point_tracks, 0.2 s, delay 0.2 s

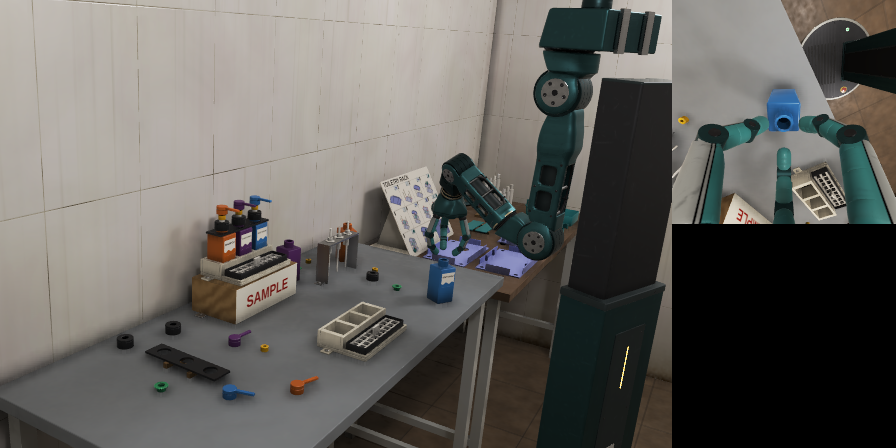R 293 65 1840, -6 96 27, -2 27 -96, 42, tips 0 -29 153, 25 14 152, -25 15 152. Base. Camera 702, 6 -96 -28
0: (448.7, 204.2, 1.807)
1: (442.4, 243.8, 1.870)
2: (445.4, 250.8, 1.810)
3: (0.000, -0.029, 0.153)
4: (0.025, 0.014, 0.152)
5: (-0.025, 0.015, 0.152)
base: (0.000, 0.000, 0.000)

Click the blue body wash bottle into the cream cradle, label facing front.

0: (447.8, 213.7, 1.815)
1: (441.3, 252.8, 1.878)
2: (444.7, 260.2, 1.818)
